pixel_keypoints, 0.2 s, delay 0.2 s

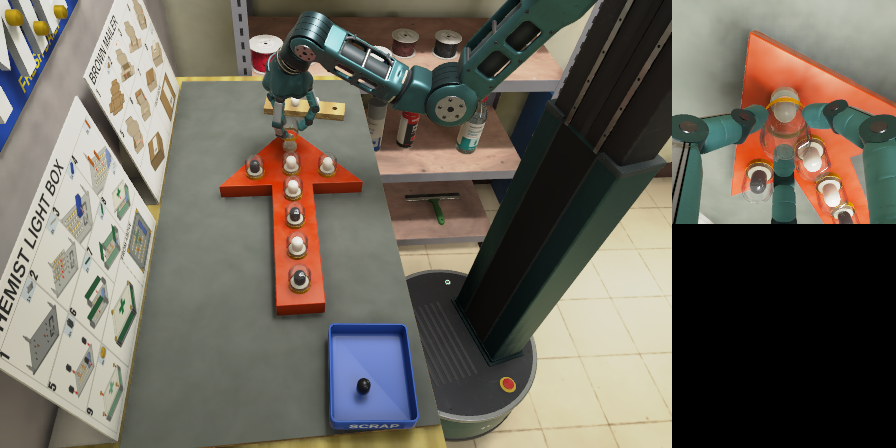R -101 -211 1031, -6 65 76, 65 60 -47, 32, tips 0 -23 152, 22 12 151, -22 13 152. Base. Camera 751, 6 -65 -76

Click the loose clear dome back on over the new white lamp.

R451294520447359515458372522t500515493i481489490m520489490 B500500500
